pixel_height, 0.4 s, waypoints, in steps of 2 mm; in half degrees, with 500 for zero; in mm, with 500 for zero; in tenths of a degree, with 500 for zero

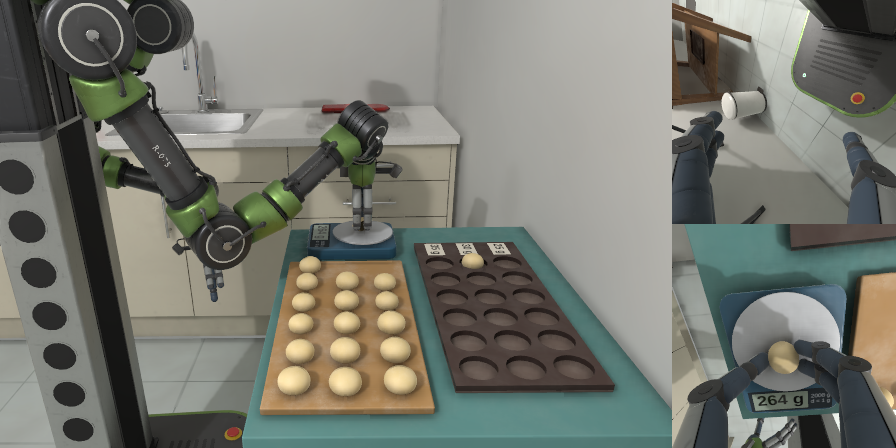R 48 439 1104, 0 100 0, -1 0 -100, 27, tips 0 -24 145, 12 19 147, -12 21 146. L -308 638 1163, 20 76 -62, -24 65 72, 126, tips 0 75 145, 12 -74 147, -12 -74 147. Base. Camera 1351, -1 38 93, 100 2 0

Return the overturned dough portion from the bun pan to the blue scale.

R361220455500500500505t500497500i500504500m500504500 L214289356500500500500 B500500500
